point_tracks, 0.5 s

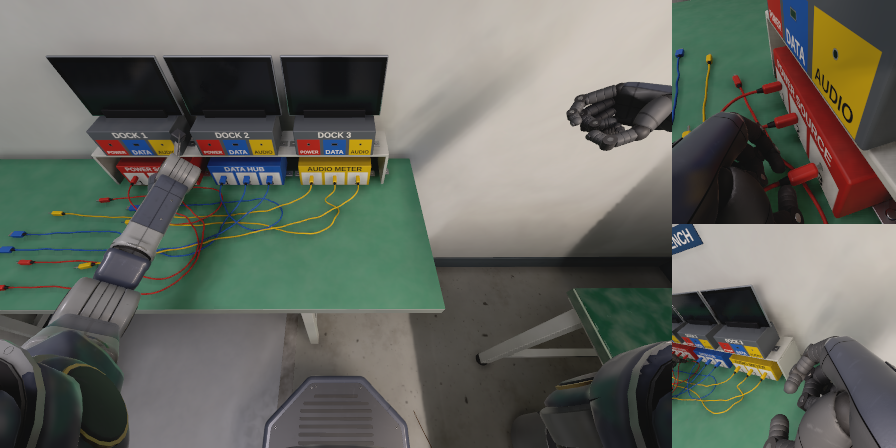R 384 -144 436, -81 46 36, -20 -79 58, 11, tips 17 29 107, 18 66 108, 6 43 74, -10 40 66, -22 39 60. L -456 -105 800, -1 9 100, 100 -1 1, 5, tips 18 -33 106, 18 -62 108, 7 -44 67, -10 -42 59, -21 -39 54. Base. Head 0 54. Camera 1411, 0 -59 -81
0: (669.7, 84.3, 0.393)
1: (582.4, 138.5, 0.427)
2: (568.8, 126.8, 0.445)
3: (0.017, 0.029, 0.107)
4: (0.018, 0.066, 0.108)
5: (0.006, 0.043, 0.074)
6: (-0.010, 0.040, 0.066)
7: (-0.022, 0.039, 0.060)
10: (152.4, 176.8, 0.680)
11: (183.7, 187.2, 0.800)
12: (175.0, 187.3, 0.799)
13: (0.018, -0.033, 0.106)
14: (0.018, -0.062, 0.108)
15: (0.007, -0.044, 0.067)
16: (-0.010, -0.042, 0.059)
17: (-0.021, -0.039, 0.054)
base: (0.000, 0.000, 0.000)
head: (0.002, 0.942)

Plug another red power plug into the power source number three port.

0: (669.3, 84.3, 0.393)
1: (582.3, 138.7, 0.427)
2: (568.5, 126.7, 0.446)
3: (0.018, 0.029, 0.107)
4: (0.018, 0.065, 0.108)
5: (0.006, 0.043, 0.075)
7: (-0.021, 0.039, 0.060)
10: (152.0, 177.8, 0.679)
11: (183.2, 187.9, 0.798)
12: (175.1, 187.9, 0.798)
13: (0.017, -0.035, 0.106)
14: (0.018, -0.059, 0.108)
15: (0.006, -0.043, 0.074)
16: (-0.010, -0.041, 0.065)
17: (-0.022, -0.039, 0.060)
head: (-0.001, 0.940)
